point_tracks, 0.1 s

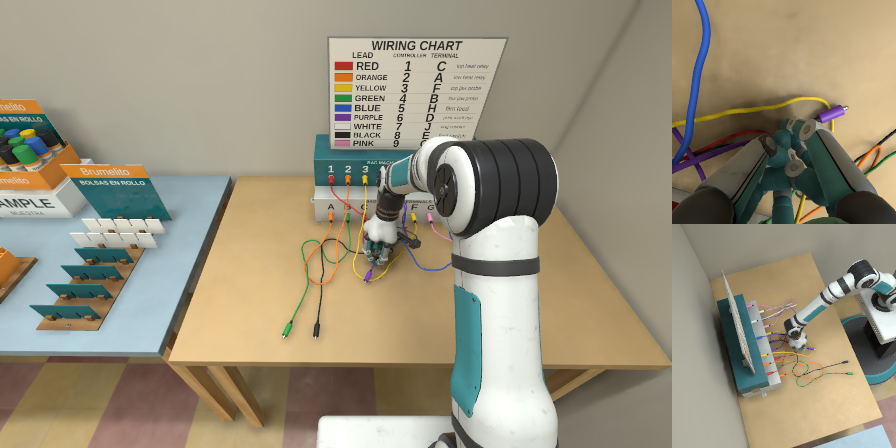R 117 97 887, -9 80 59, -98 -17 9, 15, tips 0 24 106, 10 -6 148, 4 10 148, 5 -11 125, 24 9 79. Base. Head 0 45. Camera 1557, 0 -71 -71
0: (383.6, 223.3, 0.816)
1: (382.2, 258.1, 0.886)
2: (370.0, 255.9, 0.889)
3: (0.000, 0.024, 0.106)
4: (0.010, -0.006, 0.148)
5: (0.004, 0.010, 0.148)
6: (0.005, -0.011, 0.125)
7: (0.024, 0.009, 0.079)
base: (0.000, 0.000, 0.000)
head: (0.001, 0.785)

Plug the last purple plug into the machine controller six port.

0: (383.3, 224.1, 0.815)
1: (383.1, 259.1, 0.885)
2: (368.5, 256.4, 0.888)
3: (0.000, 0.027, 0.100)
4: (0.007, -0.002, 0.147)
5: (0.005, 0.007, 0.146)
6: (0.012, -0.017, 0.113)
7: (0.021, 0.007, 0.092)
